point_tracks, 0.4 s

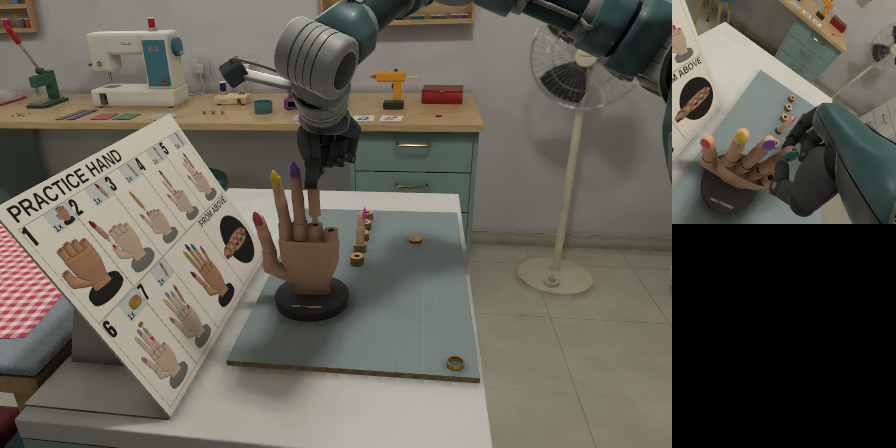R -29 -54 768, -5 89 46, 16 -45 88, 4, tips 18 33 107, 18 59 109, 7 46 63, -10 43 56, -22 42 51. Base. Camera 1290, -3 -91 -42
0: (317.7, 100.8, 0.713)
1: (313.2, 187.9, 0.758)
2: (316.3, 181.5, 0.779)
3: (0.018, 0.033, 0.107)
4: (0.018, 0.059, 0.109)
5: (0.007, 0.046, 0.063)
6: (-0.010, 0.043, 0.056)
7: (-0.022, 0.042, 0.051)
base: (0.000, 0.000, 0.000)

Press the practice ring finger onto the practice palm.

0: (318.2, 108.3, 0.718)
1: (313.8, 193.9, 0.764)
2: (316.5, 188.3, 0.782)
3: (0.020, 0.053, 0.094)
4: (0.023, 0.038, 0.093)
6: (-0.011, 0.043, 0.055)
7: (-0.022, 0.042, 0.050)
